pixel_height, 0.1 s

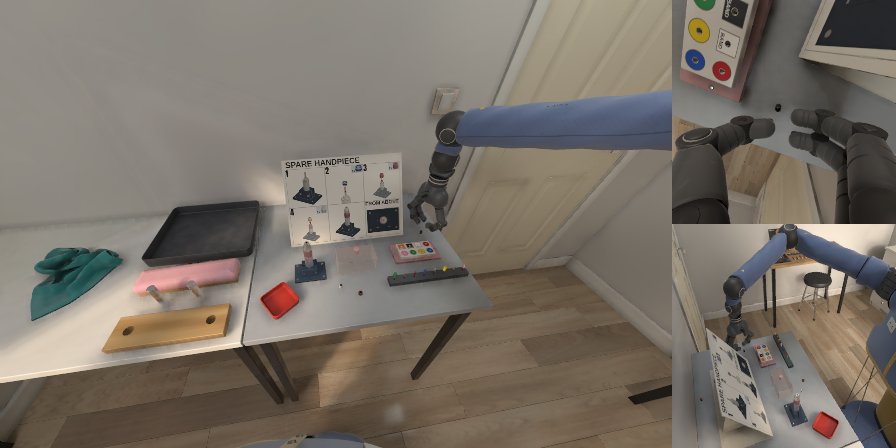R 331 563 641, 0 100 -1, -47 1 88, 16, tips 0 -22 158, 15 17 160, -15 17 160. Base. Camera 597, 0 66 75, 100 0 0

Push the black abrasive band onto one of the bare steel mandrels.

R422223034500500500498t500502500i500499500m500499500
